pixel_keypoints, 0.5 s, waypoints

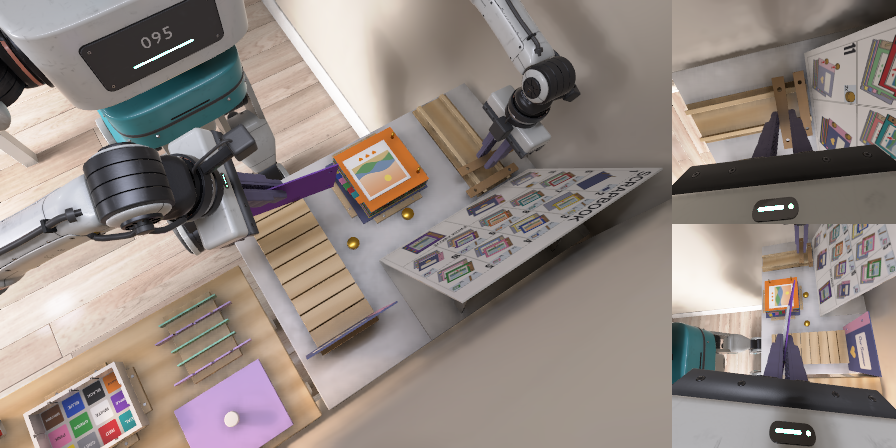R -90 -47 607, 35 -6 94, 36 93 -8, 5. L 332 -145 915, -4 33 94, 47 84 -28, 19. Base. Camera 859, 4 -33 -94

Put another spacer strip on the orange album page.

R400511578457455520456472539 L636337463615395468617377467 B500500500
